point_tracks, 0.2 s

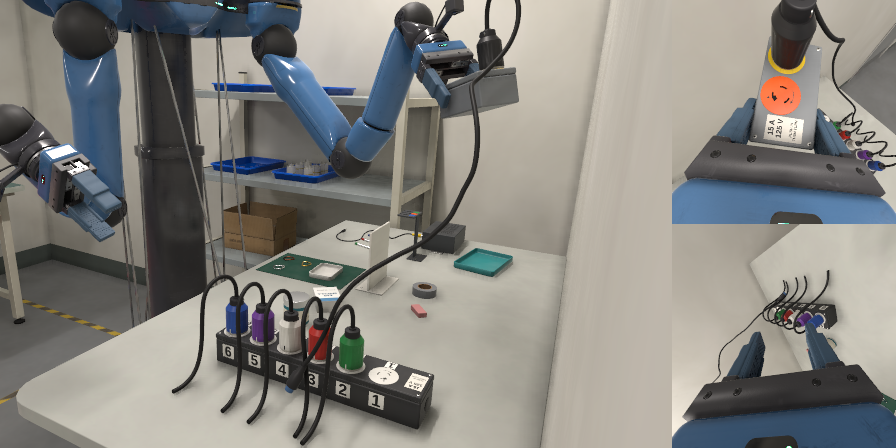R -354 -9 747, 75 65 -13, -44 63 64, 58. L 223 -222 836, 31 78 -54, -95 19 -26, 74. Base. Camera 471, 4 -96 -27
0: (52.2, 167.9, 0.763)
1: (108.3, 200.6, 0.722)
2: (101.3, 233.1, 0.771)
10: (435.1, 52.6, 0.901)
11: (440.1, 97.0, 0.823)
12: (488.0, 90.5, 0.848)
base: (0.000, 0.000, 0.000)

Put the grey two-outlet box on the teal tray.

0: (54.2, 166.0, 0.767)
1: (110.0, 198.3, 0.726)
2: (102.9, 231.0, 0.775)
10: (434.7, 52.2, 0.907)
11: (442.8, 95.2, 0.829)
12: (485.2, 89.4, 0.852)
base: (-0.015, 0.025, -0.010)
